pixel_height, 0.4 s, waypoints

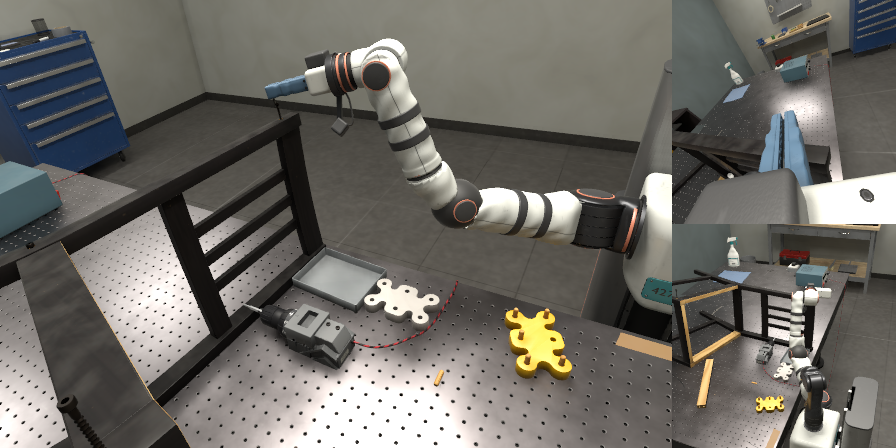R -135 244 797, -95 20 23, 25 7 97, 3. Camera 627, -5 56 82, 100 10 0

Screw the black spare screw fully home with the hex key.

R275087385491427515497
